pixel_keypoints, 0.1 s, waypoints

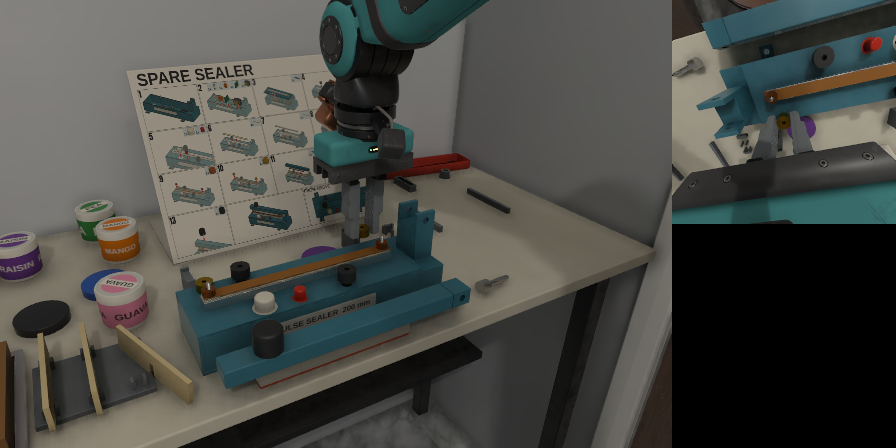R 33 1 661, 0 89 45, -87 22 -44, 18. Camera 379, 0 -89 -45

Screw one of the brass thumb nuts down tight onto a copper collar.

R529346488533484484520490494
